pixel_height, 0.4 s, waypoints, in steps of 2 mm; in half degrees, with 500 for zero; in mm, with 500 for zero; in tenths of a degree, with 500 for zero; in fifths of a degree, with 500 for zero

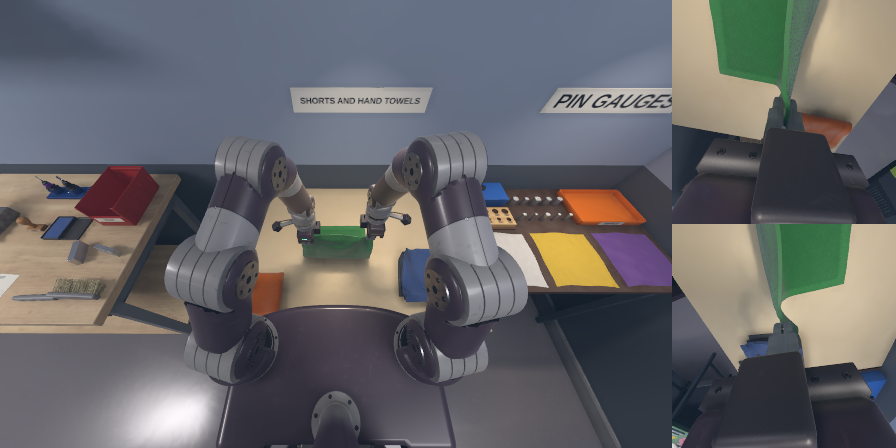R 122 672 400, 0 100 4, 0 -4 100, 2. L -97 709 402, 0 100 6, 0 6 -100, 7. Base. Head 0 56. Camera 1695, 0 83 56, 100 0 0

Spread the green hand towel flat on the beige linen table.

R369254487497500500498 L309258470497500499498
